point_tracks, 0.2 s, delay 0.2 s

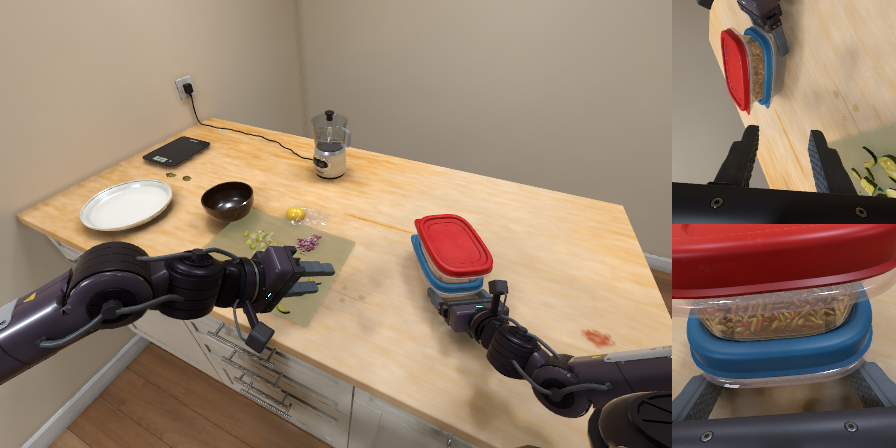R 278 160 695, -9 -26 96, 99 -7 8, 97. L -30 94 505, 71 9 70, -56 67 48, 42. Camera 595, 0 -75 -66
0: (481.7, 320.2, 0.580)
1: (428.5, 292.7, 0.691)
2: (476.4, 288.6, 0.700)
10: (254.3, 280.5, 0.422)
11: (308.1, 287.8, 0.520)
12: (327.3, 266.9, 0.490)

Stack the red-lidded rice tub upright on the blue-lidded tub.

0: (482.6, 289.9, 0.633)
1: (435.0, 268.0, 0.746)
2: (479.0, 265.9, 0.752)
10: (254.4, 280.4, 0.422)
11: (308.2, 287.7, 0.520)
12: (327.4, 266.8, 0.490)
